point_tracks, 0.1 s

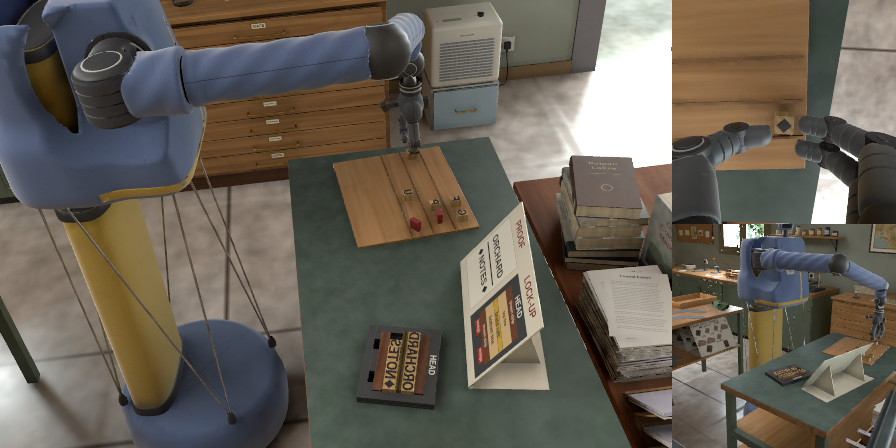R 217 -227 2175, 8 76 64, -8 -64 77, 26, tips 0 -25 159, 15 24 160, -15 24 160. Camera 1289, -7 -76 -64
0: (409.7, 108.3, 2.098)
1: (411.5, 148.7, 2.157)
2: (409.0, 139.8, 2.192)
3: (0.000, -0.025, 0.159)
4: (0.015, 0.024, 0.160)
5: (-0.015, 0.024, 0.160)

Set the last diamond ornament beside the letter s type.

0: (409.5, 109.1, 2.100)
1: (411.4, 149.3, 2.159)
2: (409.0, 140.4, 2.194)
5: (-0.015, 0.023, 0.160)
